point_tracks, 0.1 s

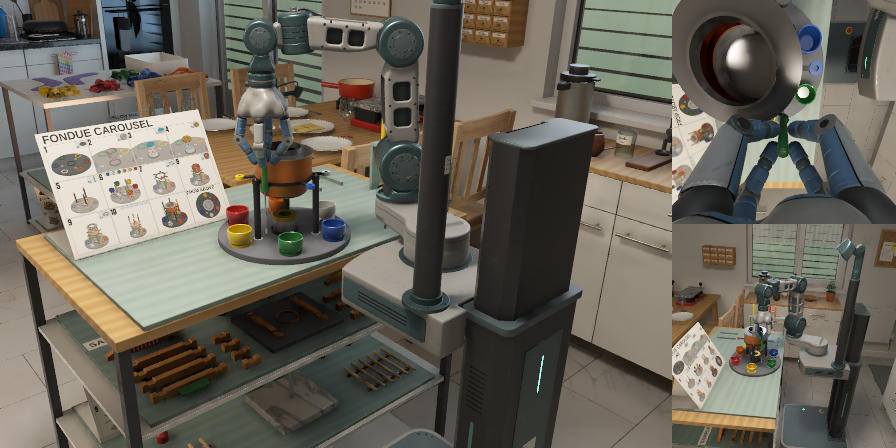R -159 -148 1452, -1 92 39, -8 38 -92, 21, tips 0 -20 157, 20 0 157, 0 20 157, -20 0 157. Base. Camera 673, 1 -92 -39
0: (261.7, 103.0, 1.406)
1: (265.0, 153.9, 1.471)
2: (261.7, 159.3, 1.433)
3: (0.000, -0.020, 0.157)
4: (0.020, 0.000, 0.157)
5: (0.000, 0.020, 0.157)
6: (-0.020, 0.000, 0.157)
base: (0.000, 0.000, 0.000)

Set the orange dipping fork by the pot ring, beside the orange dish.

0: (261.6, 101.6, 1.405)
1: (264.9, 152.7, 1.470)
2: (261.6, 158.0, 1.432)
4: (0.021, 0.000, 0.157)
